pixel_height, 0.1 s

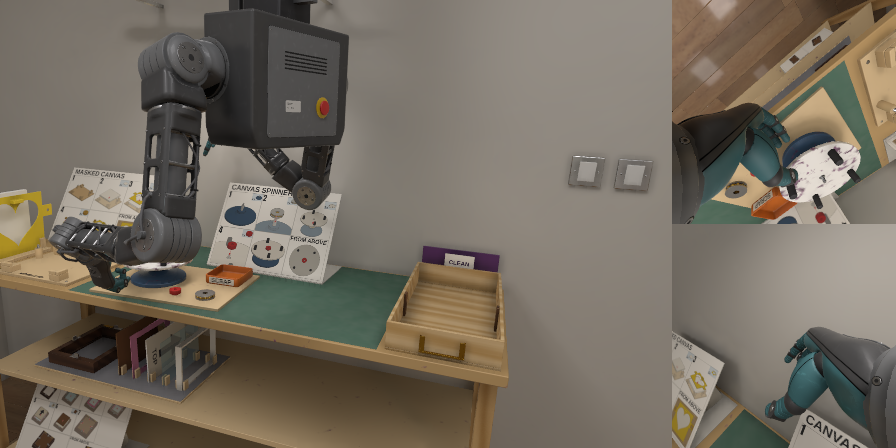R -422 145 1643, -46 85 25, 6 -25 97, 48, tips 15 3 124, 15 90 125, 6 44 74, -10 40 66. L -554 443 1237, 32 16 93, 12 -99 12, 43, tips 14 -18 124, 24 -76 125, 6 -76 126, -10 -40 66. Base. Camera 533, 1 23 97, 100 -5 0

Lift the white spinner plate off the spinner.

R209147388t500500501i501500500m500500500r500500500 L126269081509495492501t500500500i500500500m500499500r500500499 B500500500
